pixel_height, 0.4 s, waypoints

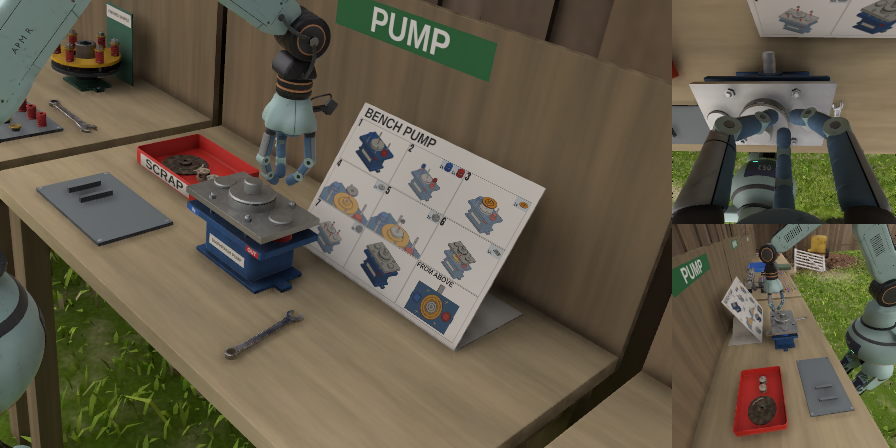R -27 571 1213, -4 100 0, 21 1 -98, 16, tips 0 -16 146, 13 7 146, -14 8 146. Base. Camera 758, 6 48 88, 99 -12 0

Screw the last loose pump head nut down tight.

R293195150502466505501t500500500i500500500m500500500
